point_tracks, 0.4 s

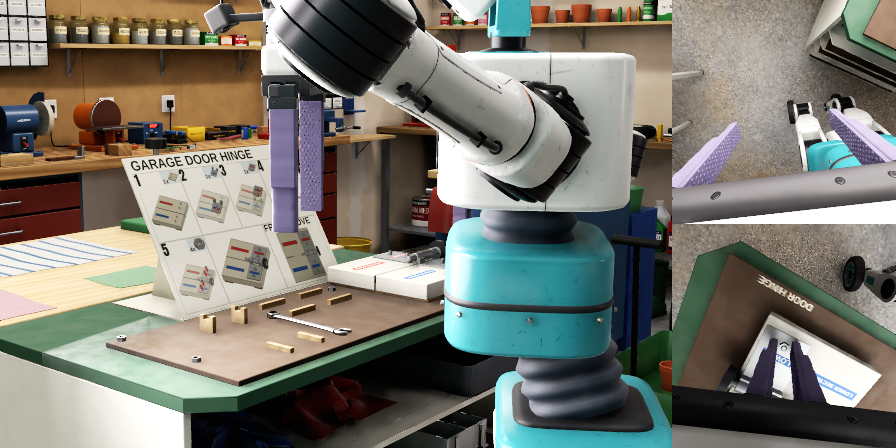R 238 64 1863, 0 99 17, -33 16 -93, 19. L -38 -15 1011, 0 99 17, 16 -16 97, 128. Base. Camera 437, 0 -99 -17
0: (461.6, 194.3, 1.843)
1: (462.2, 255.0, 1.882)
2: (457.9, 258.9, 1.845)
10: (297.6, 90.8, 0.991)
11: (311.4, 198.1, 1.083)
12: (283.4, 219.8, 0.939)
base: (0.000, 0.000, 0.000)

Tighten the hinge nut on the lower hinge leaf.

0: (462.2, 194.4, 1.843)
1: (458.3, 254.9, 1.883)
2: (463.0, 259.1, 1.844)
10: (297.4, 90.8, 0.991)
11: (311.2, 198.1, 1.083)
12: (283.3, 219.7, 0.939)
